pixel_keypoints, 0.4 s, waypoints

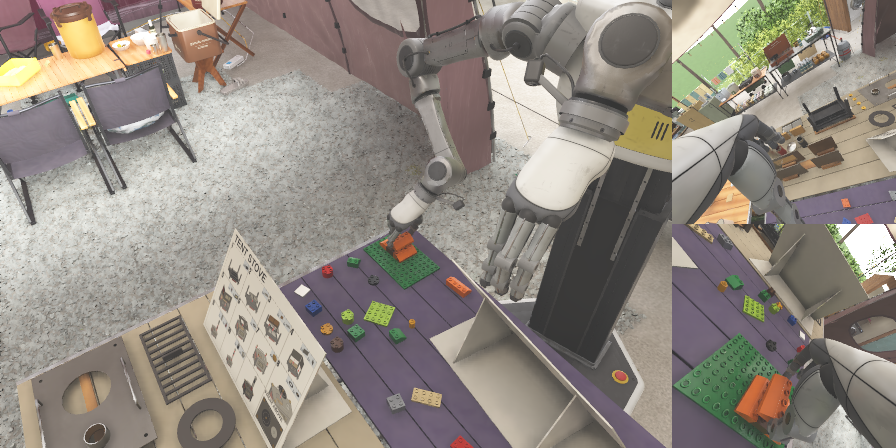R 184 41 1416, -6 59 81, -84 41 -36, 39, tips 12 13 134, 17 87 135, 7 48 67, -11 47 60. L 218 29 588, 8 74 67, 68 -53 51, 104, tips 9 10 133, 25 -112 135, 7 -113 135, -11 -113 131. Base. Camera 1057, -7 -74 -67

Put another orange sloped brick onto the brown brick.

R571485504570518502557527506t502518498i501482498m500500500r500499500 L704413499 B500500500
